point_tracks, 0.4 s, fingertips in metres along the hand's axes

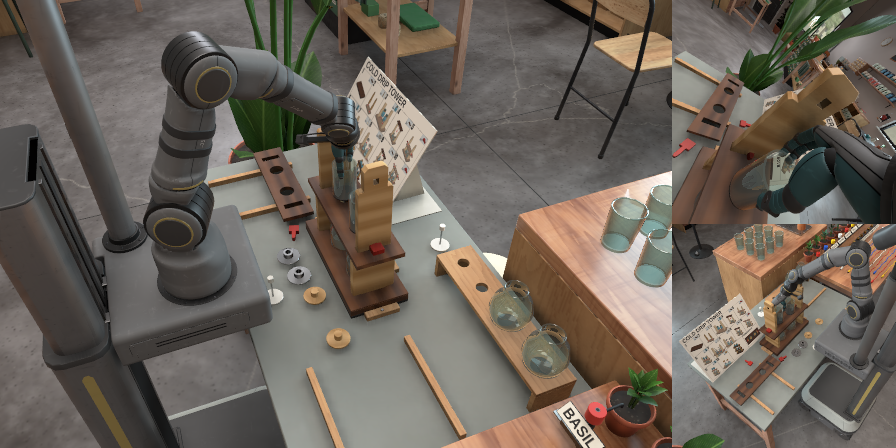R 16 -131 1264, 4 75 66, 17 -66 73, 49, tips 13 8 105, 18 69 105, 3 69 105. Base. Camera 1011, -3 -74 -67
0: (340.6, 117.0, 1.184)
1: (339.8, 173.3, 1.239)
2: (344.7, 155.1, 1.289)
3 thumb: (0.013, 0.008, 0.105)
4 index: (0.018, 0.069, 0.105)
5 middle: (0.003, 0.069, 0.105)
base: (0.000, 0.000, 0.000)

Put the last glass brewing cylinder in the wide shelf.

0: (340.4, 122.9, 1.194)
1: (340.3, 176.5, 1.254)
2: (344.1, 162.1, 1.294)
3 thumb: (0.014, 0.030, 0.102)
4 index: (0.017, 0.054, 0.103)
5 middle: (0.003, 0.062, 0.104)
